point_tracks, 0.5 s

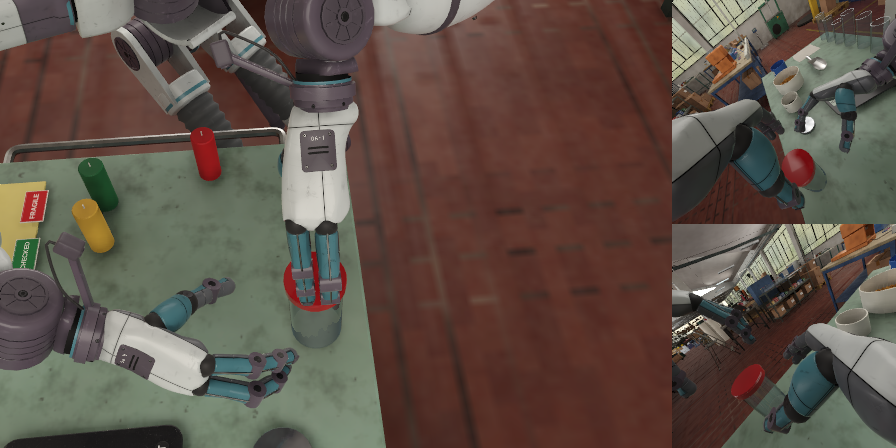R -102 120 794, 68 -18 71, 62 65 -43, 104, tips 21 -4 153, 30 120 155, 6 120 154. L -29 21 758, -1 56 83, -10 -83 56, 106, tips 22 5 153, 30 -122 155, 6 -121 155. Camera 845, 1 -56 -83
0: (162.5, 356.1, 0.709)
1: (221.3, 287.5, 0.821)
2: (280.1, 362.4, 0.767)
3: (0.021, -0.004, 0.153)
4: (0.030, 0.120, 0.155)
5: (0.006, 0.120, 0.154)
10: (307.0, 176.8, 0.659)
11: (305.1, 197.2, 0.793)
12: (313.7, 290.5, 0.723)
13: (0.022, 0.005, 0.153)
14: (0.030, -0.122, 0.155)
15: (0.006, -0.121, 0.155)

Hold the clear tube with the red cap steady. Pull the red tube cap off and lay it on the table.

0: (186.5, 350.7, 0.735)
1: (242.7, 287.8, 0.844)
2: (295.9, 354.0, 0.795)
3: (0.021, 0.002, 0.153)
4: (0.030, 0.116, 0.155)
5: (0.006, 0.115, 0.154)
10: (308.9, 191.2, 0.676)
11: (307.0, 212.2, 0.808)
12: (314.9, 297.0, 0.743)
13: (0.022, -0.004, 0.154)
14: (0.030, -0.115, 0.156)
15: (0.006, -0.118, 0.155)
